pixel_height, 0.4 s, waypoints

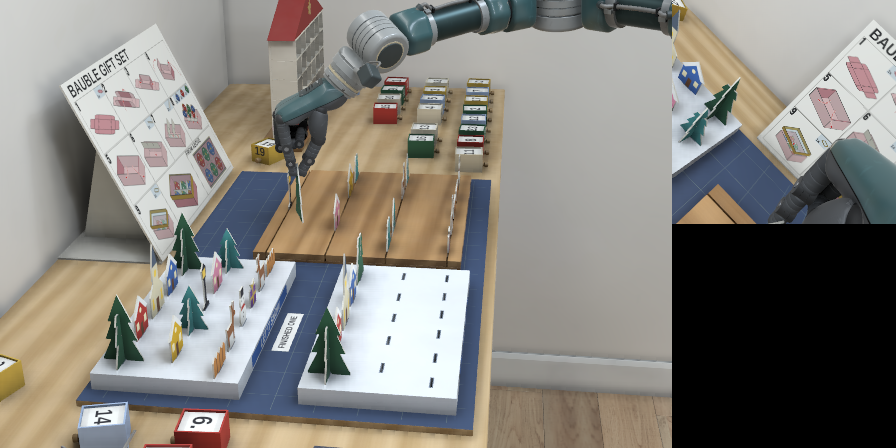R -72 517 1434, -11 99 -1, -99 -11 -7, 0, tips 15 39 124, 17 51 126, 7 44 65, -10 41 58, -21 40 53. Base. Camera 654, -1 39 92, 100 2 0

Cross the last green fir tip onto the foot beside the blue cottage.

R319165163500444500500t501510496i502489496m500501497r499501498l500500499 B500500500
